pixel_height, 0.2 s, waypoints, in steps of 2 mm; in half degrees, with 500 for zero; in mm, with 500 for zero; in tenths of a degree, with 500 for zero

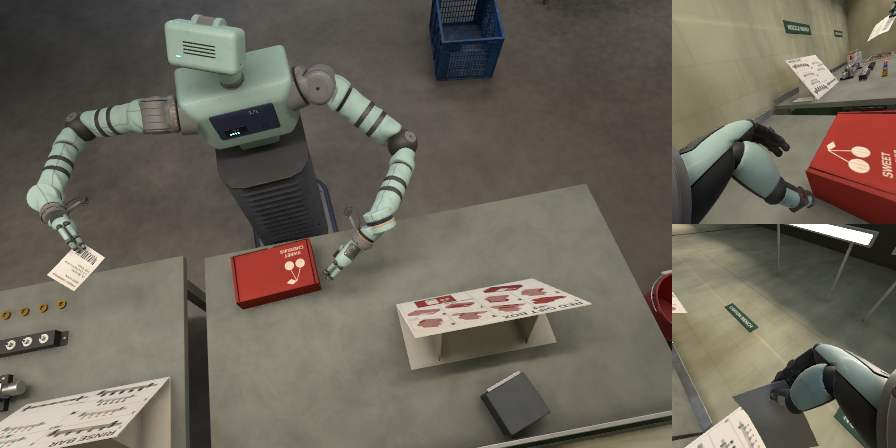R -760 972 432, 49 50 -71, 40 -86 -32, 0, tips 12 34 103, 19 41 104, 4 44 105. L -120 1154 428, -55 83 1, 38 24 90, 55, tips 13 -2 105, 18 -68 105, 3 -71 105. Base. Camera 2096, -8 90 43, 100 9 0

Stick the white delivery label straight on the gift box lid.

R106249552498483503500t502513494i498492496m500495498 L326264473493507496492t500496500i500505500m500505500 B500500500
